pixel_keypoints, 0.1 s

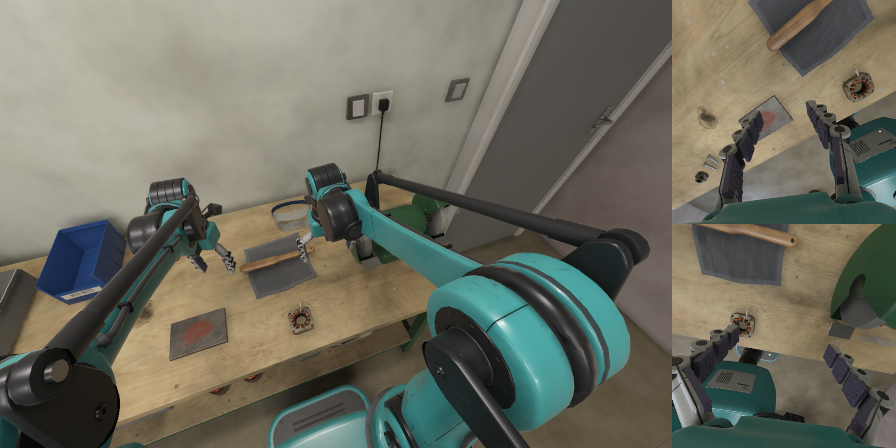R -23 80 745, 0 65 76, 94 -25 22, 116. L -319 115 717, 0 66 75, 100 5 -4, 66. Camera 837, 0 -65 -76

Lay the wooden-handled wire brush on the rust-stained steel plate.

R490500500 L383511574410559553384542580
